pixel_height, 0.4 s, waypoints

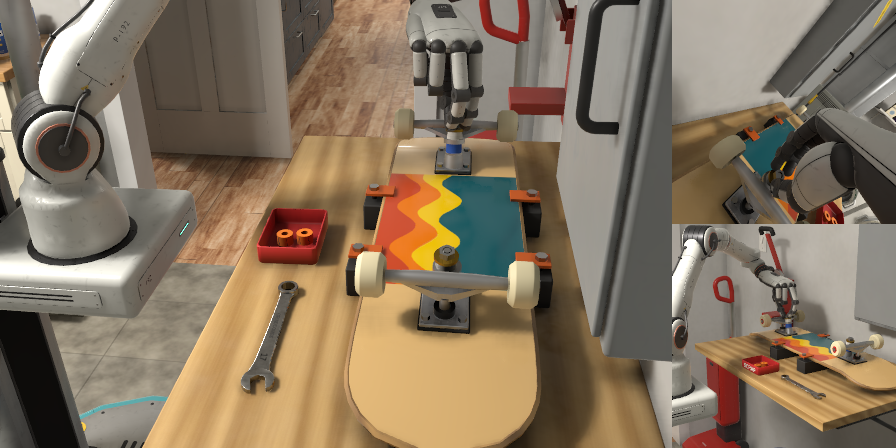R 173 431 1083, -3 96 -26, 18 -26 -95, 11, tips 20 50 176, 34 80 178, 9 83 178, -14 61 80, -31 59 72. Base. Camera 573, -2 50 87, 100 4 0

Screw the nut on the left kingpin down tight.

R453117141503449511506t500497499i500503499m500504500r499500500l501499500
